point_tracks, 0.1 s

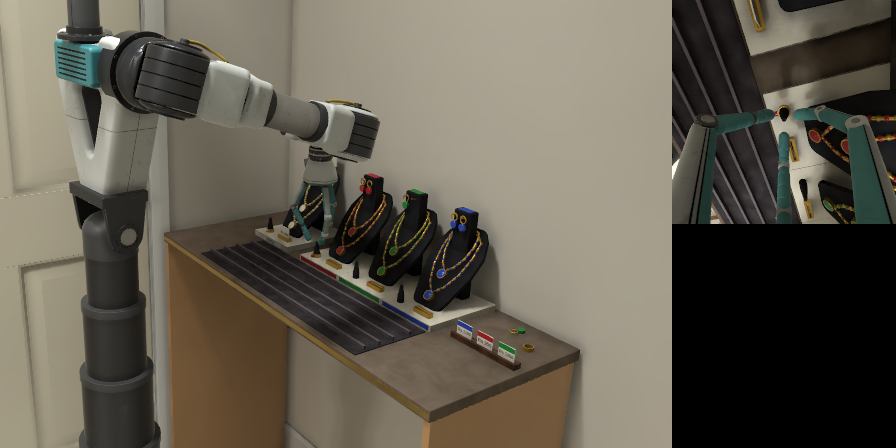R -46 33 1944, -5 94 33, 99 8 -10, 30, tips 0 -21 199, 19 11 199, -18 11 199. Base. Camera 722, 4 -95 -32
0: (318.3, 190.4, 1.904)
1: (306.7, 235.4, 1.946)
2: (326.2, 237.1, 1.941)
3: (0.000, -0.021, 0.199)
4: (0.019, 0.011, 0.199)
5: (-0.018, 0.011, 0.199)
base: (0.000, 0.000, 0.000)

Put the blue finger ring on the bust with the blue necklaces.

0: (319.0, 189.2, 1.901)
1: (307.3, 234.3, 1.943)
2: (326.9, 236.0, 1.938)
5: (-0.017, 0.010, 0.199)
